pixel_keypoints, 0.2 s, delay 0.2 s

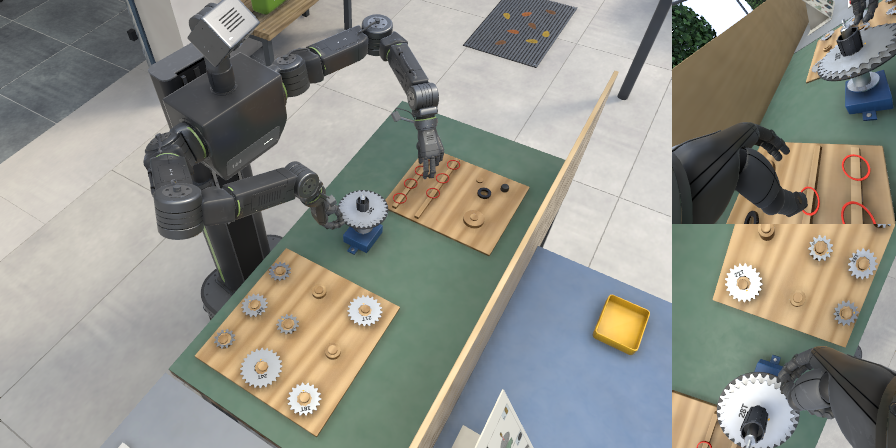R 20 -30 1416, 75 -7 65, -37 79 50, 2, tips 18 57 92, 20 69 105, 5 73 105, -8 27 57, -17 28 51. L 252 -161 1558, 4 64 77, -21 -75 63, 49, tips 13 -9 104, 20 -70 105, 5 -70 105, -8 -33 55, -18 -33 50. Base. Camera 1259, -4 -62 -78

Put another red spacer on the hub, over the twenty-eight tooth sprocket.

R453495463489488472487495469t499499500i498500500m499497500r500500501l501500500 L598396543589430539601451541t500500500i500500500l500500500
